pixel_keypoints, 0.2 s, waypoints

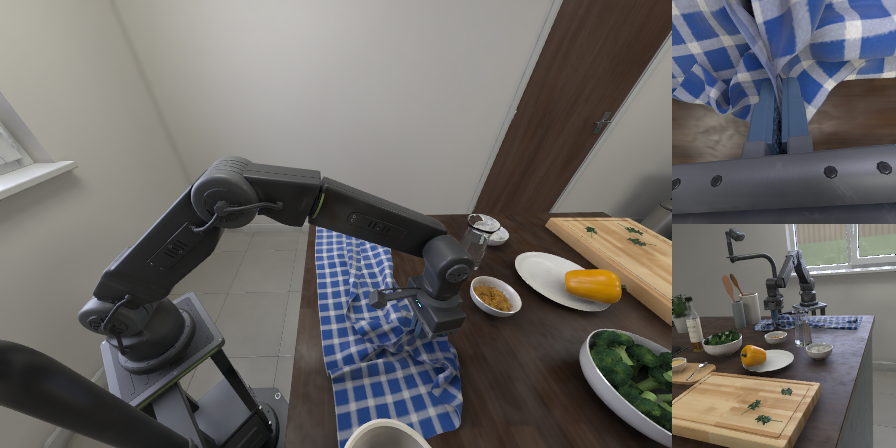R 172 206 444, 1 82 57, -20 -55 81, 3. Camera 492, 0 -81 -59

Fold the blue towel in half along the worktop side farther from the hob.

R601590489588657495584644485
